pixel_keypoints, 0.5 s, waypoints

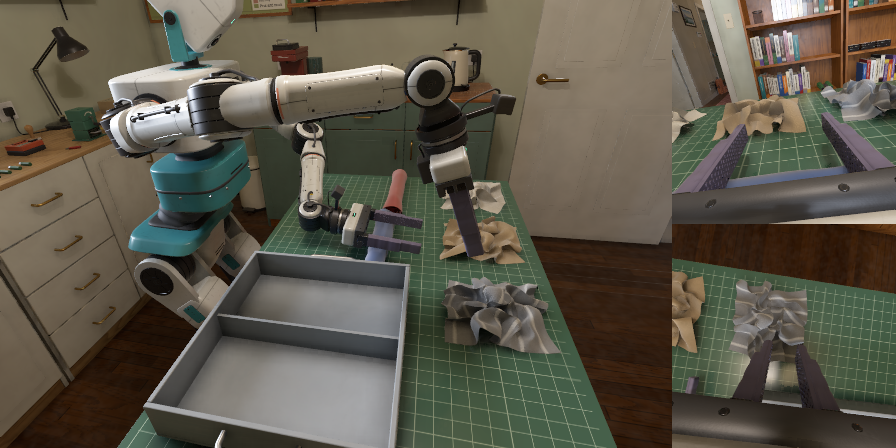R 219 27 589, 38 84 40, -22 50 -84, 32. L 189 26 868, 97 18 -15, -22 50 -84, 100. Base. Camera 508, -5 -86 -50

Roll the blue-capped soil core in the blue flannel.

R617424508634512504636535511 L529497496578531500580494494 B500500500
